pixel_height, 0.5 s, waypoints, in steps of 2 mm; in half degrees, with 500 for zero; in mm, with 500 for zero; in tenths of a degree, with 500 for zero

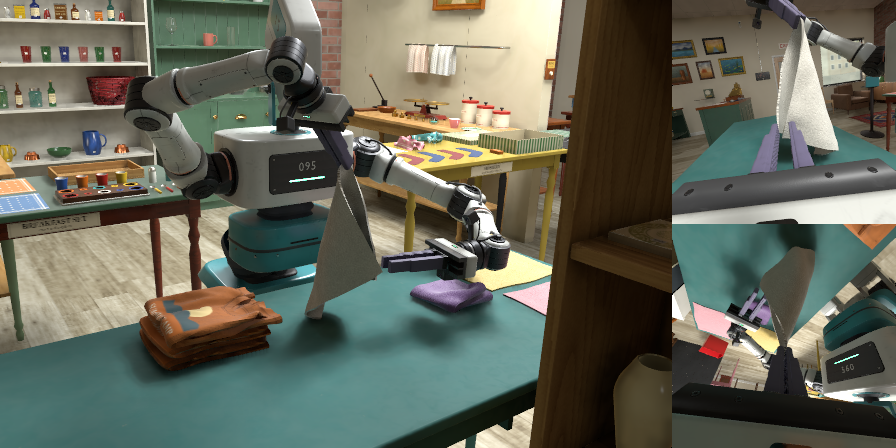R 21 232 1193, 39 74 54, -81 0 59, 3. L 120 437 1175, -91 -4 -41, -41 0 91, 18. Base. Camera 1350, 1 29 96, 100 -2 0

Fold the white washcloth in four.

R343163556500500500497 L390265454500500500500 B500500500
